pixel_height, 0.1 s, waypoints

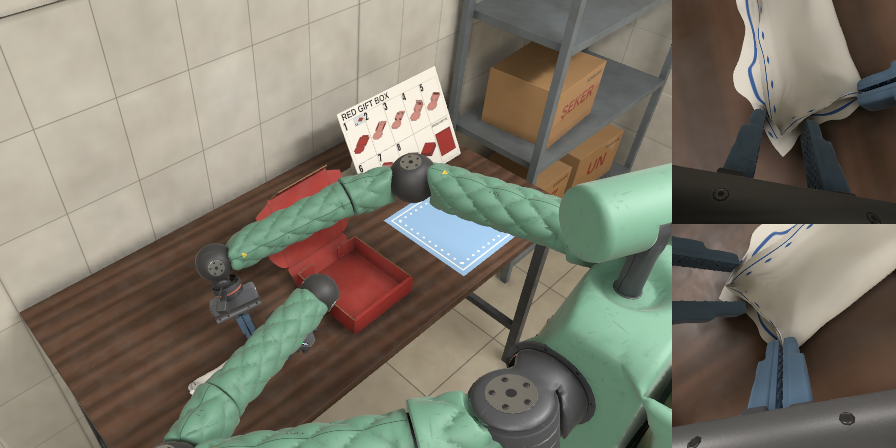R -206 1193 907, 36 87 -33, -91 24 -34, 2. L -141 1198 855, -48 87 -15, -30 0 95, 32. Base. Camera 1214, 0 68 74, 100 0 0

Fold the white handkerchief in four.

R251334020500500500503 L277354014499500500504 B500500500
